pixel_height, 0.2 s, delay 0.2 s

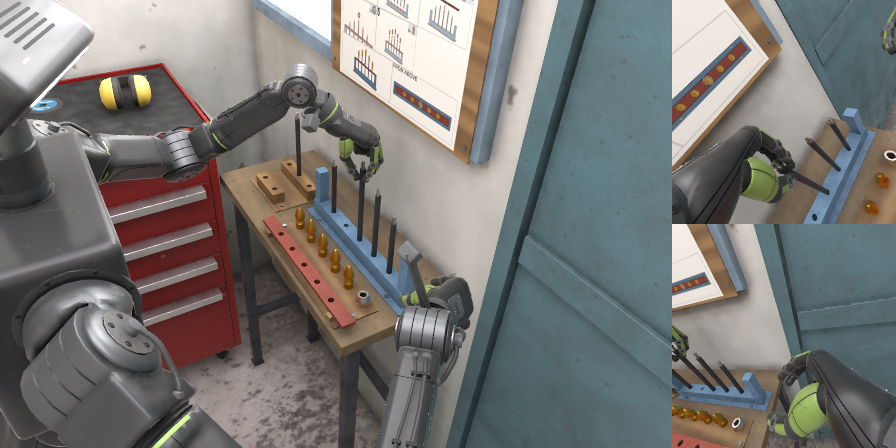R 150 633 639, -30 64 71, 92 -1 40, 46, tips 15 16 124, 24 77 125, 6 77 125, -10 40 66, -21 39 59. L 61 604 949, 9 100 1, -100 9 -1, 3, tips 15 -37 124, 24 -54 125, 6 -56 125, -10 -41 58, -21 -38 54. Base. Camera 818, 1 61 79, 100 -1 0

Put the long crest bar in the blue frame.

R422292184500500500501t500500500i500500500m500500500r499500500l500500500 L361174214500500500507t500505500i500496500m500496500r500500500l501500500 B500500500
